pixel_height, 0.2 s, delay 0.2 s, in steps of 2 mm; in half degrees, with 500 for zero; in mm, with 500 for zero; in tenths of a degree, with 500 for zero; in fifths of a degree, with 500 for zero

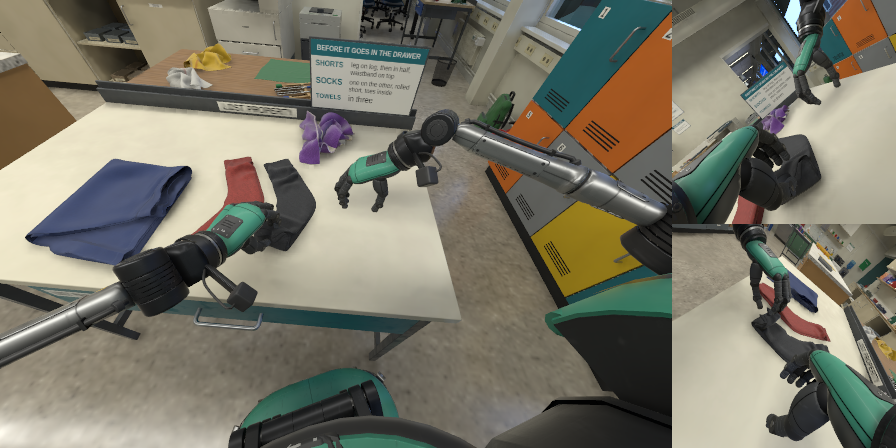R 77 376 354, 1 100 0, -98 1 19, 54, tips 15 12 125, 21 81 125, 4 81 125, -13 82 122, -27 83 110. L -118 391 273, 18 89 42, -34 45 -82, 25, tips 16 -29 123, 21 -69 125, 4 -70 125, -13 -72 122, -28 -74 109. Base. Head -17 41. Camera 1227, 5 79 62, 100 -6 0

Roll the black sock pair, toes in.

R359204425500500500499m500500500l500500500 L268239411517500493508t500506502i500498501m500499501l500500500 B500500500
